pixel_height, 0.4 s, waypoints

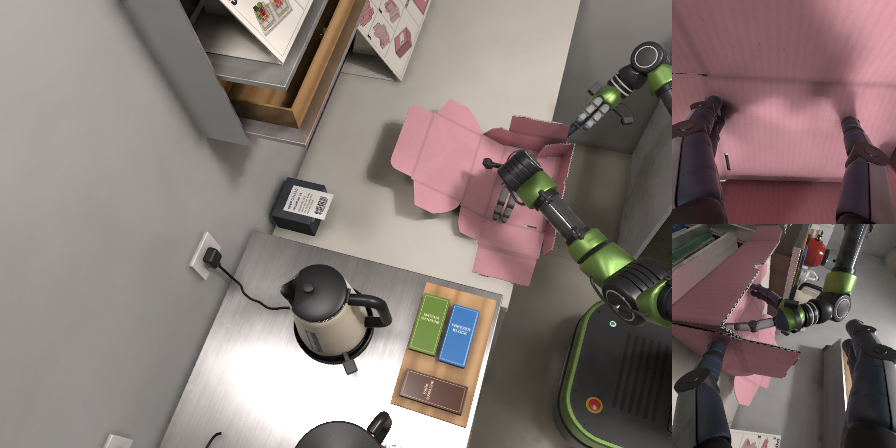R 381 1255 848, -76 10 -64, 15 -93 -32, 126, tips 0 -76 145, 12 74 147, -12 74 147. L 230 1370 754, -9 100 3, 39 1 92, 126, tips 0 75 146, 12 -74 146, -12 -74 146. Base. Camera 1386, -14 88 45, 99 16 0

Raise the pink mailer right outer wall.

R572120108492503501499t500505503i500500500m500500500 L508195003499501500500t500500499i500500500m500493498 B500500500
